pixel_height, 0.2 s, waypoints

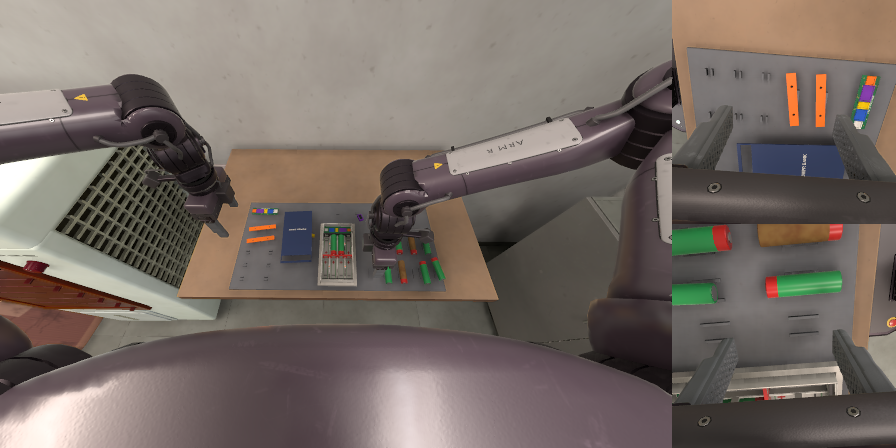R 108 562 238, 0 100 0, -1 0 -100, 76. L -269 466 308, 0 100 0, 2 0 100, 80. Base. Head 0 58. Camera 625, 0 85 53, 100 0 0

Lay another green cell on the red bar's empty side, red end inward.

R386264060500500500500 L227217158 B500500500
